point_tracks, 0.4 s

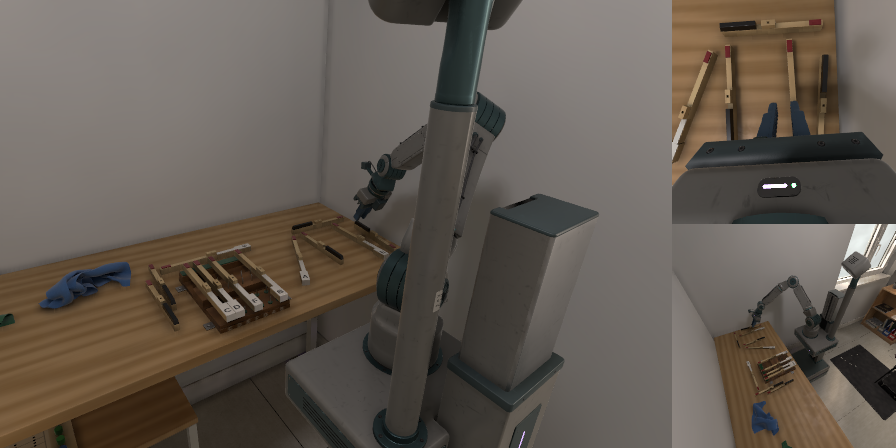R 80 -28 1378, -37 62 70, 77 -22 60, 18. Base. Camera 649, 5 -91 -41
0: (375.4, 189.8, 1.295)
1: (355.2, 215.6, 1.367)
2: (363.7, 213.2, 1.390)
base: (0.000, 0.000, 0.000)

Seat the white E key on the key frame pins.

0: (378.1, 196.7, 1.319)
1: (357.3, 220.6, 1.393)
2: (365.6, 218.1, 1.416)
